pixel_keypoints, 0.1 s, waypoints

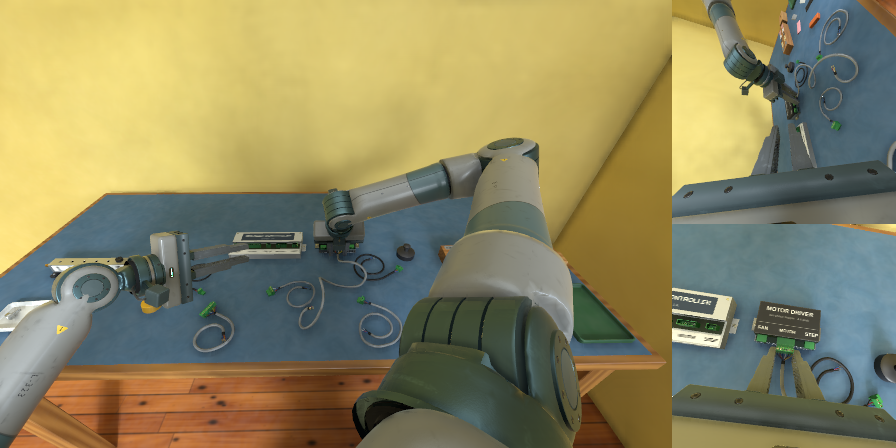R 5 84 842, -2 44 90, 100 -1 2, 30. L -210 65 609, 63 -12 77, -1 99 16, 17. Camera 597, 0 -80 -59

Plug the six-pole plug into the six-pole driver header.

R502515505495538505507538505 L349560504406554503405530504
